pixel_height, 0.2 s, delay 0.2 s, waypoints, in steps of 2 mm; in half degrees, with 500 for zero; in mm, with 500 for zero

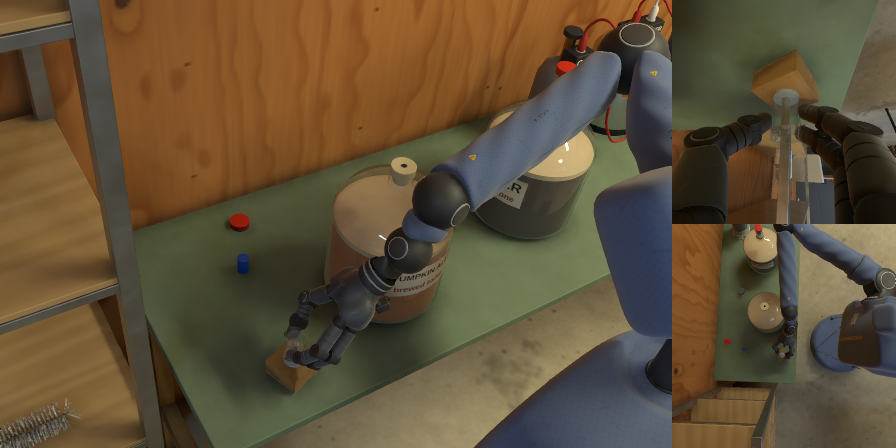R 29 1062 770, -62 76 -17, 27 0 -96, 27, tips 0 -25 176, 15 25 178, -15 25 178. Camera 1844, 6 71 71, 100 -9 0

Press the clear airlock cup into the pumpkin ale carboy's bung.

R298337397501501500485t500513495i500489497m500490497
